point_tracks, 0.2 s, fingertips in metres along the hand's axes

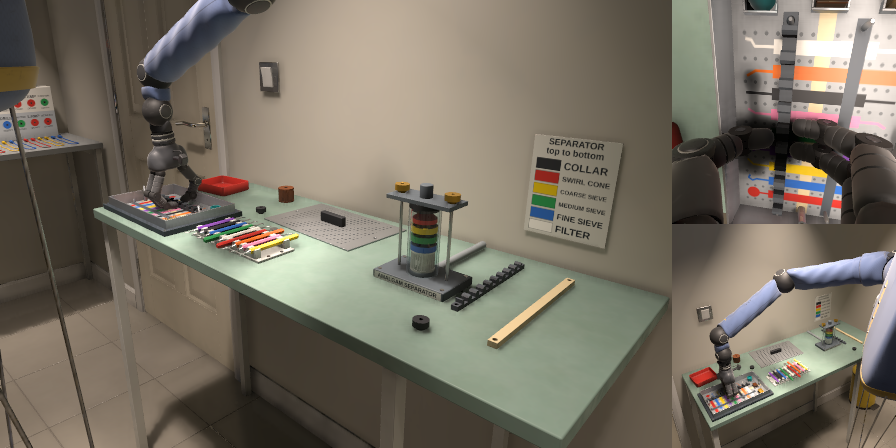R -444 -52 1441, 8 92 37, -69 33 -65, 19, tips 0 -23 158, 15 19 159, -15 18 159. Base. Camera 1267, 0 -95 -32
0: (167.9, 163.0, 1.396)
1: (182.9, 202.3, 1.454)
2: (170.5, 206.5, 1.428)
3 thumb: (0.000, -0.023, 0.158)
4 index: (0.015, 0.019, 0.159)
5 middle: (-0.015, 0.018, 0.159)
base: (0.000, 0.000, 0.000)

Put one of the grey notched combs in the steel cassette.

0: (167.8, 163.3, 1.396)
1: (183.5, 202.3, 1.455)
2: (169.8, 207.0, 1.427)
3 thumb: (0.000, -0.022, 0.158)
4 index: (0.015, 0.023, 0.160)
5 middle: (-0.015, 0.024, 0.160)
